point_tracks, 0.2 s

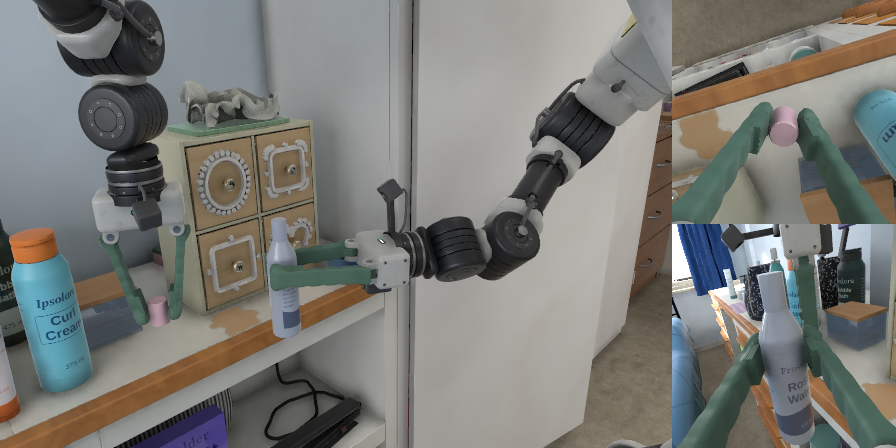R -73 58 660, -96 9 -26, -27 -31 91, 29. L -231 110 670, 3 94 34, -96 12 -25, 22. Camera 1126, -4 -94 -33
0: (366.3, 258.5, 0.691)
1: (281.2, 276.5, 0.637)
2: (274.5, 261.3, 0.682)
10: (142.5, 220.3, 0.629)
11: (140.3, 309.8, 0.665)
12: (174.1, 304.6, 0.675)

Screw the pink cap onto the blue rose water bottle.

0: (366.3, 258.5, 0.691)
1: (280.3, 274.7, 0.642)
2: (275.2, 262.9, 0.677)
10: (161.4, 186.8, 0.620)
11: (161.9, 279.6, 0.655)
12: (189.1, 275.7, 0.663)
